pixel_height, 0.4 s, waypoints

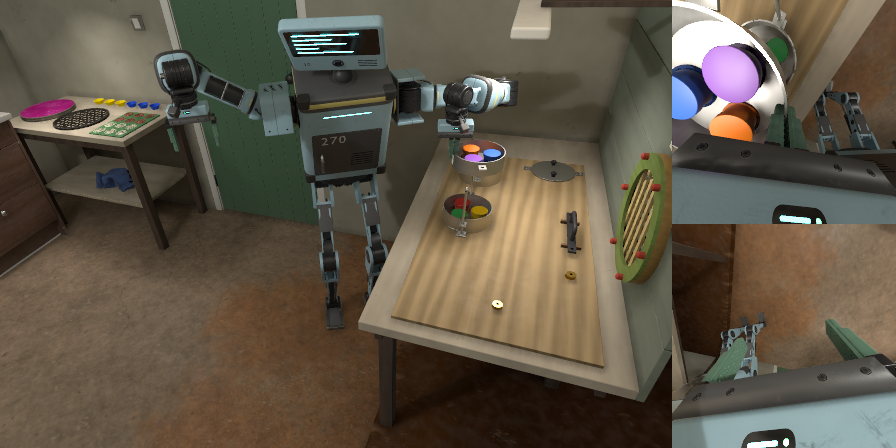R -450 545 1206, 0 100 0, -99 0 -14, 110. L 349 715 1360, 1 100 0, -99 1 15, 3. Base. Camera 973, -4 58 81, 100 7 0

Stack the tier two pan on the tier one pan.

R196143428 L447156253500524498497 B500500500
